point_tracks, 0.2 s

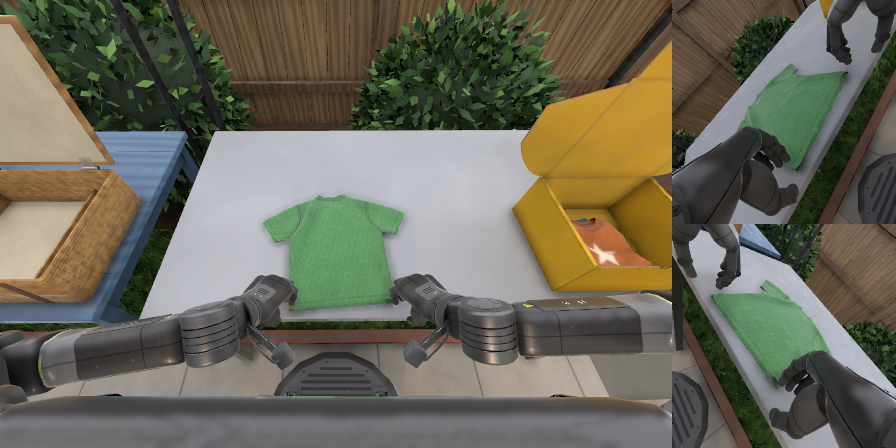R 149 185 578, 0 57 82, -44 -74 51, 32, tips 15 23 124, 21 70 125, 4 70 125, -12 70 122, -27 72 109. L -114 186 578, 0 56 83, -43 74 -51, 31, tips 15 -24 124, 21 -70 125, 4 -70 126, -13 -71 122, -28 -72 109. Base. Head 0 54. Camera 632, 0 -57 -82
0: (417.7, 287.5, 0.480)
1: (410.5, 319.1, 0.565)
2: (396.9, 297.5, 0.591)
3: (0.015, 0.023, 0.124)
4: (0.021, 0.070, 0.125)
5: (0.004, 0.070, 0.125)
6: (-0.012, 0.070, 0.122)
7: (-0.027, 0.072, 0.109)
10: (271.7, 288.7, 0.479)
11: (275.9, 319.6, 0.565)
12: (288.5, 298.2, 0.591)
13: (0.015, -0.024, 0.124)
14: (0.021, -0.070, 0.125)
15: (0.004, -0.070, 0.126)
16: (-0.013, -0.071, 0.122)
17: (-0.028, -0.072, 0.109)
base: (0.000, 0.000, 0.000)
head: (0.001, 0.949)

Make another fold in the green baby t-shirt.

0: (418.6, 284.5, 0.481)
1: (411.7, 316.7, 0.566)
2: (397.3, 294.8, 0.593)
3: (0.015, 0.020, 0.124)
4: (0.021, 0.073, 0.125)
5: (0.004, 0.073, 0.125)
6: (-0.012, 0.073, 0.122)
7: (-0.027, 0.075, 0.109)
10: (272.7, 287.8, 0.479)
11: (276.4, 319.2, 0.564)
12: (289.5, 297.5, 0.591)
13: (0.015, -0.022, 0.124)
14: (0.021, -0.072, 0.125)
15: (0.004, -0.072, 0.126)
16: (-0.013, -0.072, 0.122)
17: (-0.028, -0.075, 0.109)
head: (0.002, 0.948)
